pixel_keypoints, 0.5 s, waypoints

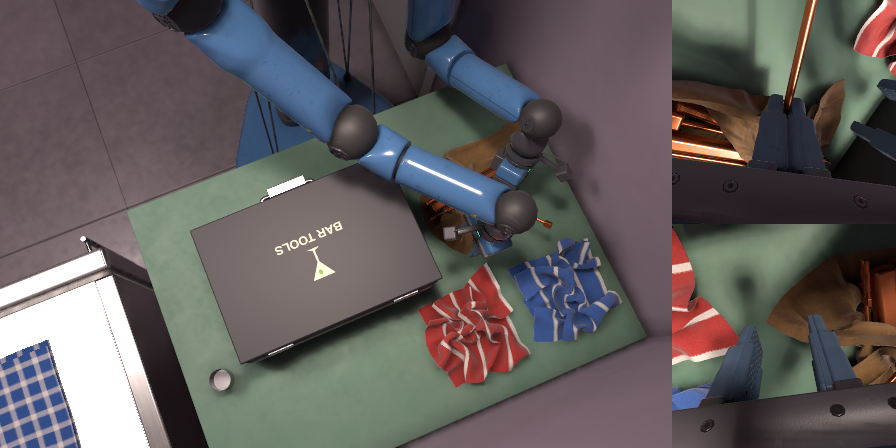R 278 35 1297, -14 24 96, -39 -91 17, 41. L 344 -49 1325, -15 65 75, -57 56 -60, 5. Base. Camera 1339, 0 -22 -97

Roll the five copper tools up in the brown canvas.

R649508532634548530622509529 L681403500659468501662460499 B500500500
